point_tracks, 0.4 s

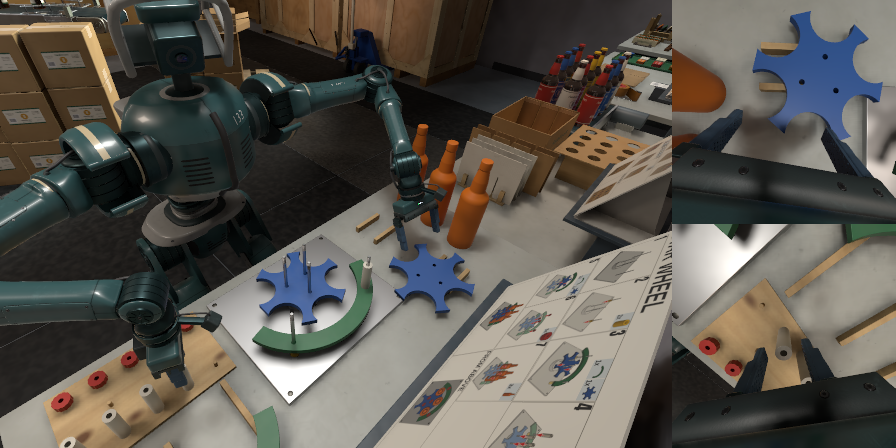R -294 267 664, -4 76 65, 37 62 -69, 48. L 234 35 983, 25 89 37, -83 40 -40, 110. Base. Camera 724, 3 -76 -65
0: (160.1, 330.0, 0.585)
1: (176.9, 350.1, 0.687)
2: (179.3, 382.6, 0.640)
10: (411.9, 196.0, 0.938)
11: (401.8, 245.8, 0.957)
12: (436.1, 226.3, 1.009)
base: (0.000, 0.000, 0.000)

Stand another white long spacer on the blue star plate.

0: (164.6, 339.1, 0.605)
1: (180.4, 357.4, 0.706)
2: (183.0, 389.5, 0.659)
